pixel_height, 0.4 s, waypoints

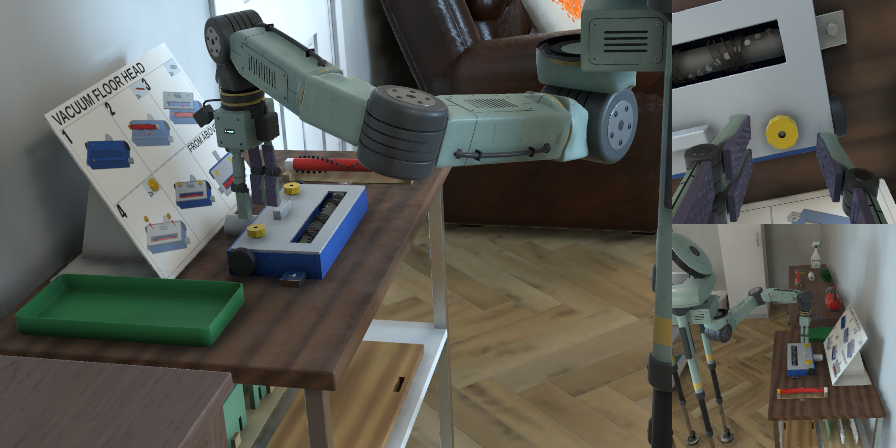R -167 591 1546, 0 100 0, -48 0 -88, 46. Base. Camera 696, -3 38 92, 100 8 0

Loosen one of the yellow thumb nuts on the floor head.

R252198104500509501500 B500500500
